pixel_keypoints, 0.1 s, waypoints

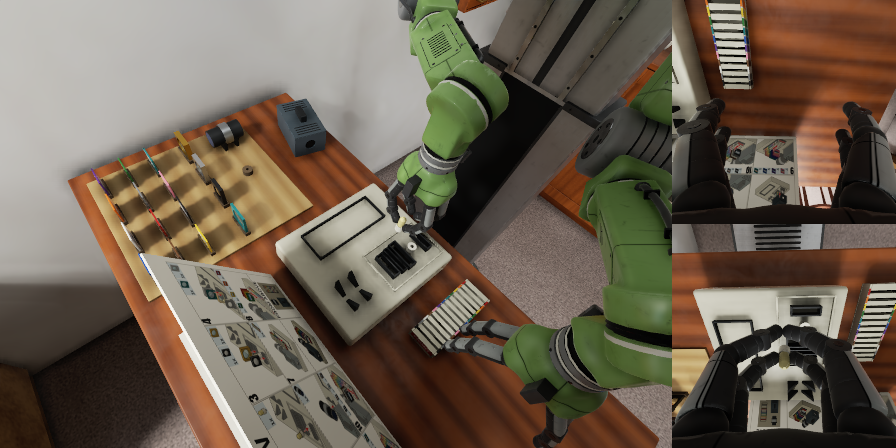R 136 -13 619, -10 55 83, 63 68 -37, 0, tips 18 -8 145, 18 6 144, -18 13 147, -18 -13 147. L 225 213 447, -8 54 84, 63 68 -38, 126, tips 18 74 147, 18 -74 147, -18 -74 147, -18 74 147. Base. Camera 623, 8 -54 -83

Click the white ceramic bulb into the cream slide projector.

R612437501583492503593506500t500501500i500499499m500493498r500507498 L720708501 B500500500
